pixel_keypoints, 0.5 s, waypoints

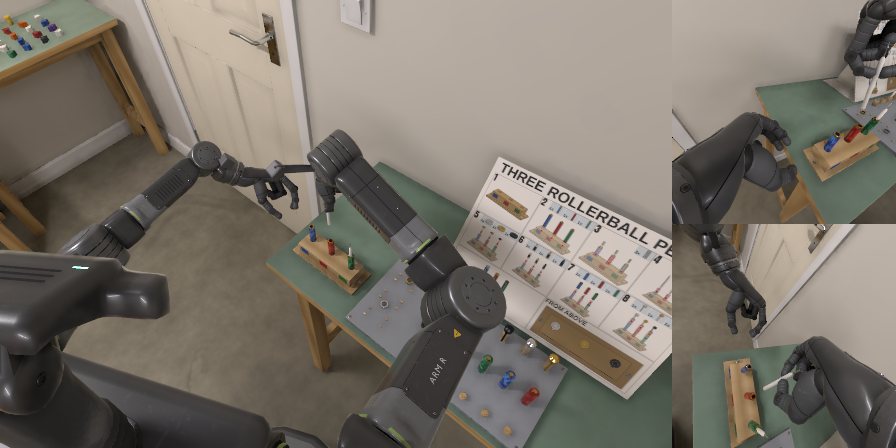R -16 -42 918, 6 71 71, -10 -70 71, 0, tips 18 35 106, 19 53 108, 7 44 69, -10 41 60, -22 41 55. L -123 -36 1057, 46 85 26, -76 53 -37, 30, tips 15 -25 124, 23 -69 125, 6 -69 125, -10 -40 66, -21 -39 60. Base. Camera 868, -5 -61 -79

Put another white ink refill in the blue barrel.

R467402551473475541473463546t500502499i501498499m500500500r500500500l500500500 L424412500440485499458468501t500500500i500500500m500500500r500500500l499500500 B500500500
